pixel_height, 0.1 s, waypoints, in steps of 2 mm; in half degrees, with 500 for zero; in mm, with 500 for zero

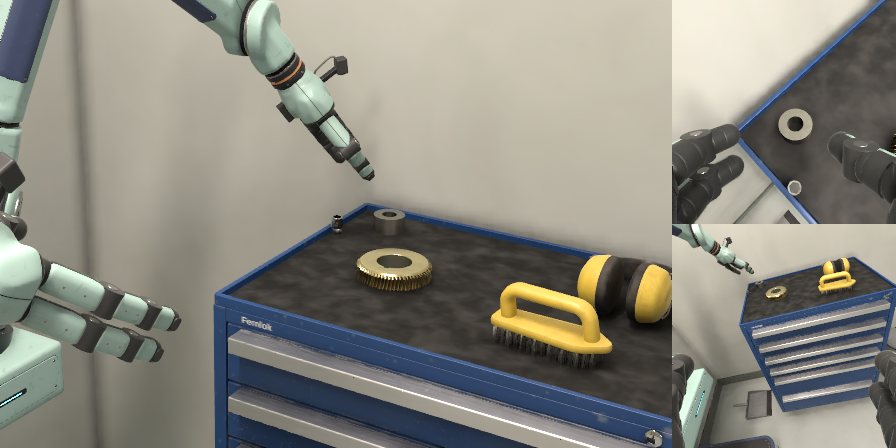R -212 398 887, 41 45 79, 78 28 -56, 152, tips 0 -92 177, 15 90 178, -15 90 178. L 44 548 1732, 58 78 23, 32 5 -95, 76, tips 0 50 177, 15 -48 178, -15 -48 178. Camera 1636, 1 36 93, 100 -3 0

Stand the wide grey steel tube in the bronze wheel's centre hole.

R076278619 L358161540500500499499t500500500i500500500m500500500
